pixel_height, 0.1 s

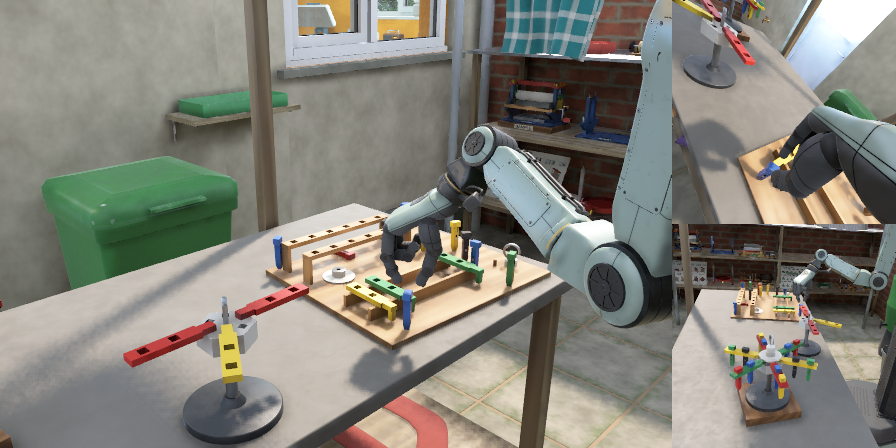R 122 462 988, 0 100 0, -95 0 32, 10, tips 19 35 148, 21 77 150, 8 52 89, -14 48 80. Base. Camera 582, -1 34 94, 100 2 0

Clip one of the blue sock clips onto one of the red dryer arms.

R408276117500500500501t500500500i500500500m500499499r500500500 B500500500
